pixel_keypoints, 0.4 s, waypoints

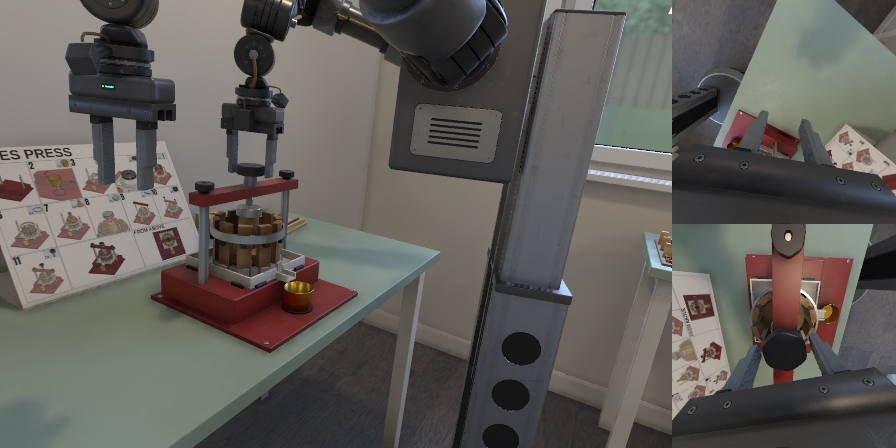R -167 -108 888, -9 96 27, 95 16 -25, 67. L -260 -58 561, -9 96 27, -97 -15 20, 44. Base. Camera 1174, 9 -96 -27

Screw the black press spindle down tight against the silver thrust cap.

R418298491394389492437398490 L286276498267423498312433499 B501500500
